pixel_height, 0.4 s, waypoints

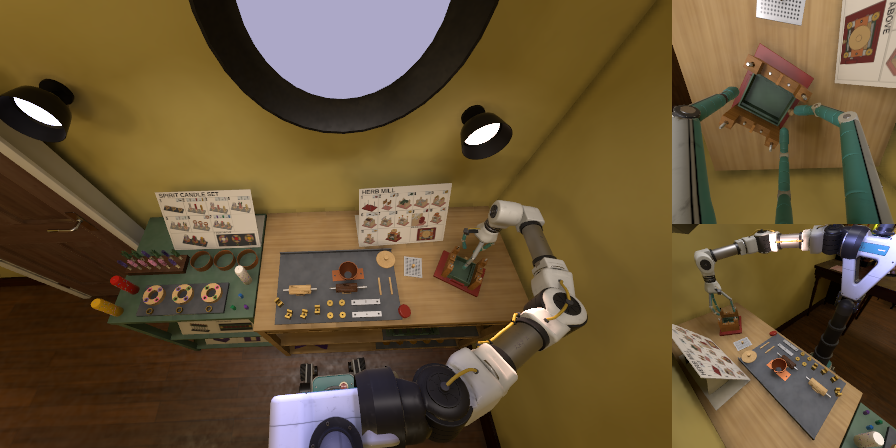R 564 1037 526, 1 100 1, 49 -1 87, 74, tips 0 -82 200, 21 12 200, -20 12 200. Base. Camera 1184, -1 84 54, 100 1 0

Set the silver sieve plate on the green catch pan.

R439254117499494501485t500517500i497498500m503498500 B500500500
